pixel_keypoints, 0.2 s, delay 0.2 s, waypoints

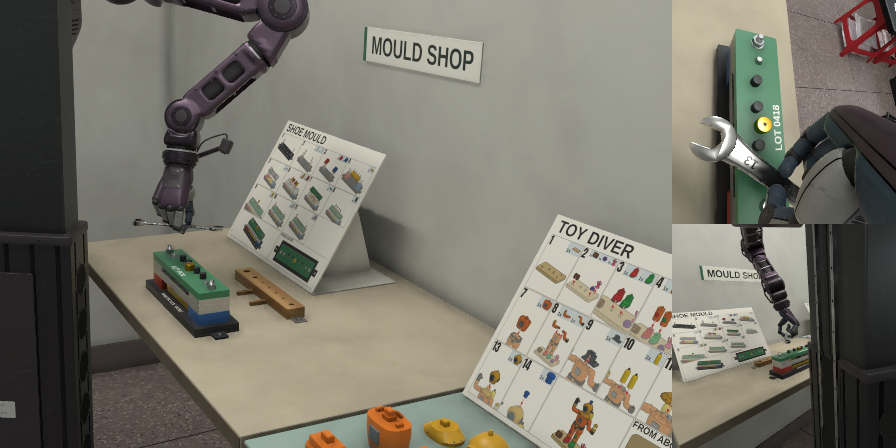R -276 9 1655, 3 81 59, -22 58 -78, 4, tips 15 25 91, 16 46 91, 6 38 53, -8 34 49, -17 32 45. Base. Camera 594, 4 -96 -27

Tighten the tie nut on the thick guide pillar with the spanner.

R328412537352491526344499532t500503498i501496498m500500500r500500500l500500500 B500500500
